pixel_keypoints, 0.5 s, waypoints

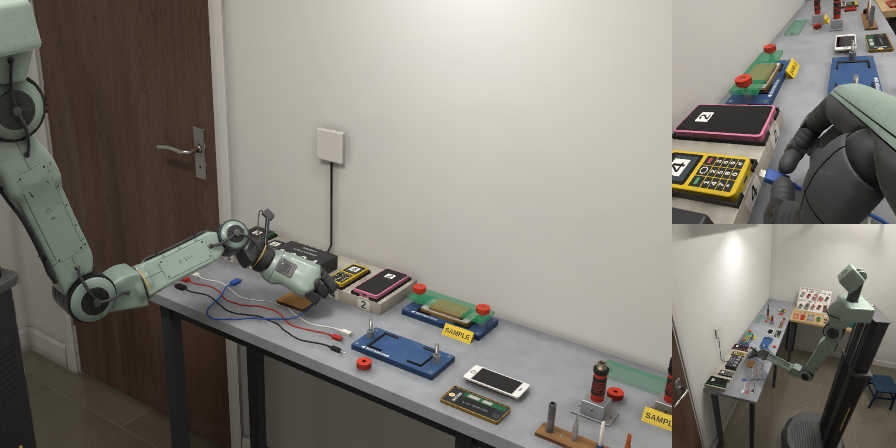R -28 152 1947, 44 47 76, 76 25 -60, 0, tips 22 41 129, 25 67 131, 8 54 76, -14 52 68. Base. Camera 1728, 0 -92 -38

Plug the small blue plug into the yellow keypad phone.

R477536515486595501489598503t502510495i501491495m500499500r500500500 B500500500
